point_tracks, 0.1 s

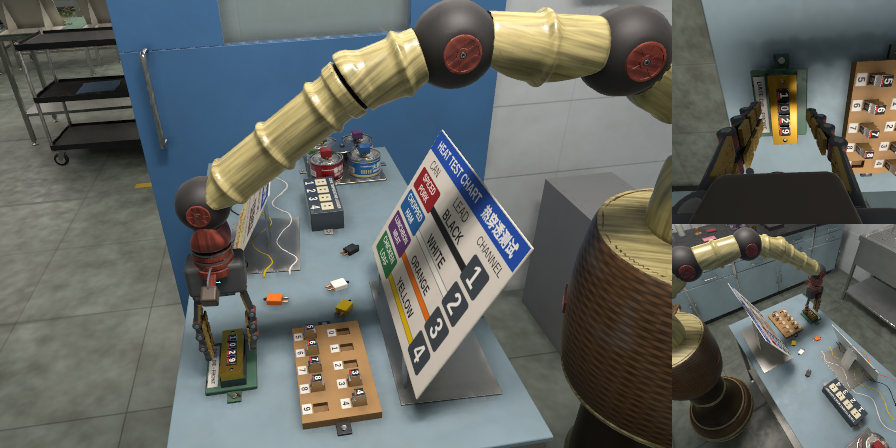R -187 207 917, 4 85 52, 99 -11 10, 62. Base. Camera 1566, -4 -85 -52
0: (218.6, 286.4, 0.855)
1: (205.5, 343.2, 0.913)
2: (252.7, 337.2, 0.921)
base: (0.000, 0.000, 0.000)

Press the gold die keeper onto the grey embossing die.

0: (219.6, 270.1, 0.838)
1: (202.6, 328.4, 0.895)
2: (250.9, 324.1, 0.905)
